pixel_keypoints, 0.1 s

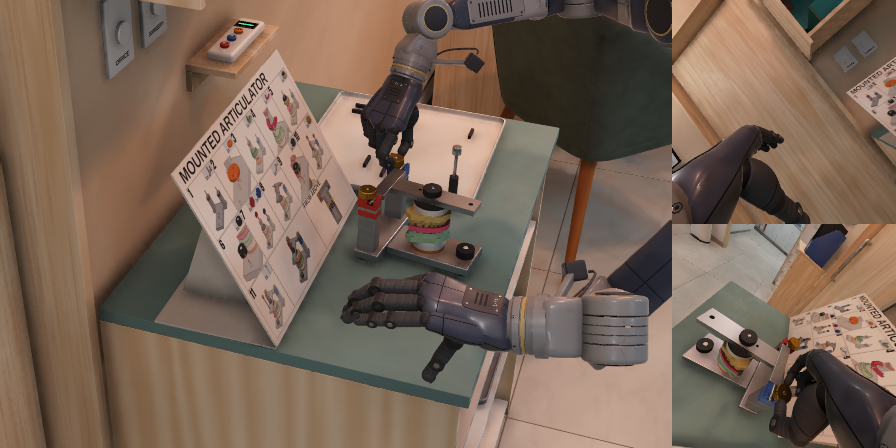R 96 -101 1834, -3 83 56, -52 47 -71, 12, tips 18 28 107, 17 65 108, 7 45 63, -10 41 57, -22 41 51. L 63 123 1212, -67 50 55, 70 68 23, 96, tips 15 12 123, 21 -106 124, 4 -106 125, -13 -107 122, -28 -104 102. Base. Camera 1054, 3 -83 -56

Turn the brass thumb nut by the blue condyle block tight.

R561309501562403497553409504t502520489i505480488m500500500r500501499l500501499 L638589500 B500500500
